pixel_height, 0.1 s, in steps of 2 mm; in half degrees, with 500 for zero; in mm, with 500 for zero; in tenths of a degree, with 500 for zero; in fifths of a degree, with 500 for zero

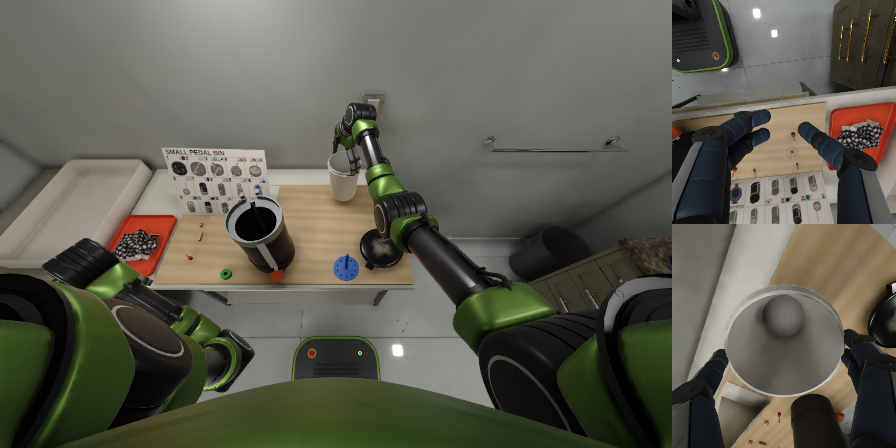R 36 627 687, 1 100 -1, 57 -1 -82, 122, tips 0 -70 146, 12 69 147, -12 69 147. L -559 620 187, -5 100 5, -98 -6 20, 30, tips 0 24 145, 12 -23 146, -12 -23 147. Base. Head 0 58. Camera 1702, 0 85 53, 100 0 0

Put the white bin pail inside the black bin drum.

R344155550500500500485t500513503i500487503m500488503 L128281553500500500501t500500500i500499500m500499500 B500500500
